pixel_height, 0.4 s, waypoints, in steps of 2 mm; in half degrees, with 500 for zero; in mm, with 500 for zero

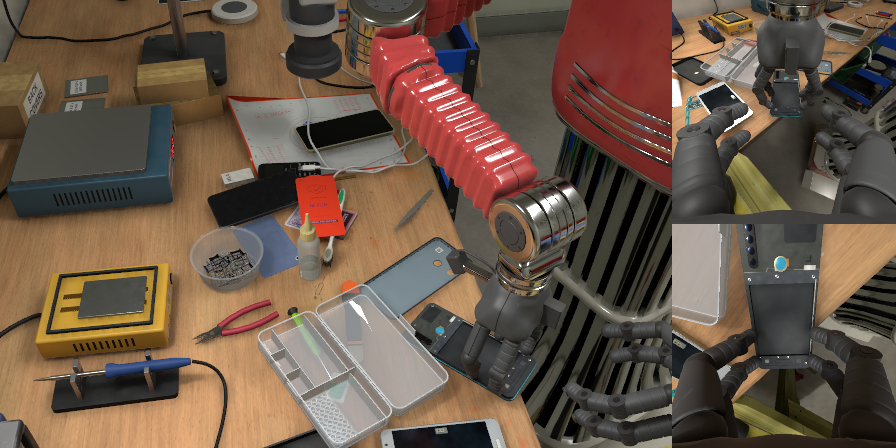R 198 712 508, 0 100 0, 61 0 79, 56, tips 18 -36 146, 18 36 146, -18 35 146, -18 -36 146. L 282 637 434, -68 50 53, 61 0 79, 80, tips 18 48 146, 18 -48 147, -18 -49 147, -18 48 147. Camera 1452, -1 69 73, 100 1 0

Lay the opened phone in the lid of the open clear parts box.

R502356371500500500482t500509499i500487498m500487498r500514498 L599372407500500500501t500500500i500500500m500500500r500500500
